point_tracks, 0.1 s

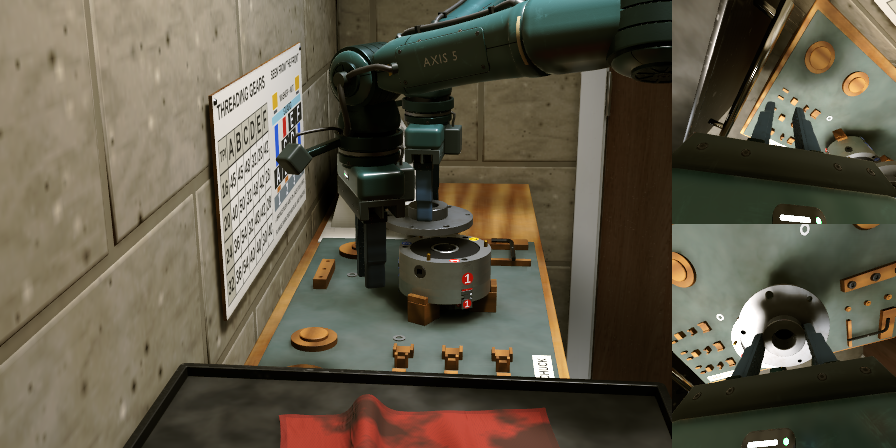R 128 -25 1282, 3 95 30, 23 -30 93, 55. L 37 50 982, 3 96 30, -20 -28 94, 26. Base. Camera 505, -3 -95 -30
0: (426.9, 120.0, 1.246)
1: (423.0, 212.5, 1.247)
2: (430.4, 197.5, 1.316)
10: (368.1, 159.9, 0.946)
11: (365.0, 262.3, 1.003)
12: (375.1, 276.7, 0.960)
base: (0.000, 0.000, 0.000)

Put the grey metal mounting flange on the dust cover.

0: (435.6, 122.0, 1.225)
1: (432.0, 215.0, 1.231)
2: (438.1, 201.7, 1.291)
10: (368.8, 159.6, 0.946)
11: (365.6, 262.0, 1.003)
12: (375.7, 276.5, 0.959)
